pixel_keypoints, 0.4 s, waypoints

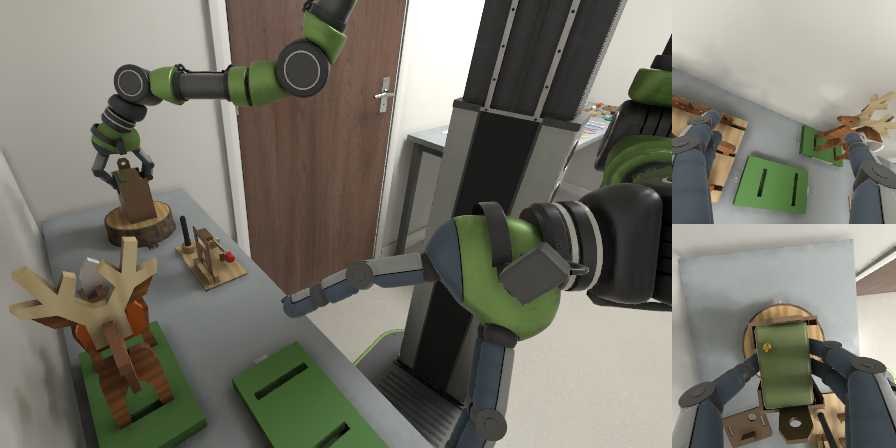R -500 -105 829, -18 71 68, 78 -32 53, 40, tips 0 -28 145, 12 28 147, -12 29 147. L 22 111 237, -74 68 1, -64 -71 30, 126, tips 0 75 145, 12 -74 147, -12 -74 147. Base. Camera 1312, 5 -85 -52

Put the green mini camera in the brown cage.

R281372504283440508304433499t500522493i500479494m500479494 L659562500 B500500500
